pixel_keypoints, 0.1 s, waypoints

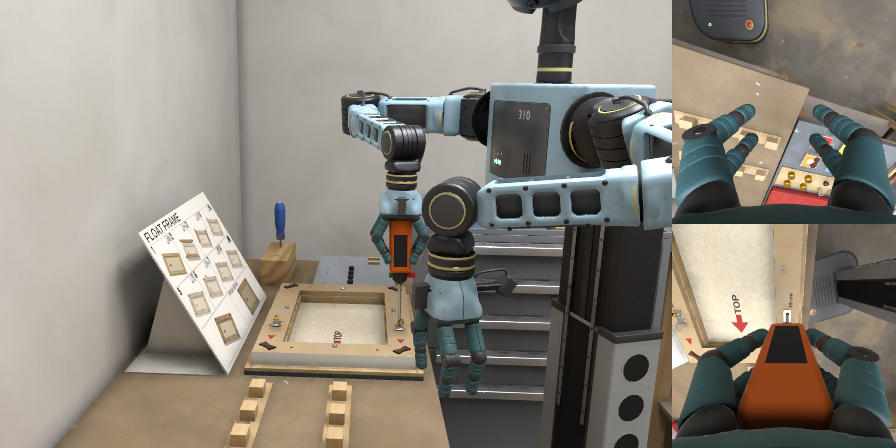R 123 61 1227, -2 97 22, 100 3 -4, 35, tips 19 -22 130, 19 29 130, -19 27 130, -19 -20 130. L 143 193 815, -1 97 23, 24 22 -94, 59, tips 18 38 131, 19 -38 131, -19 -38 131, -19 38 131. Base. Camera 503, 1 -98 -22

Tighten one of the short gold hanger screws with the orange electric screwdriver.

R563458501551547501571548501t500532483i500457478m500458478r501545469 L612588500621740497595697503i500499500m500500500r500500500 B500500500
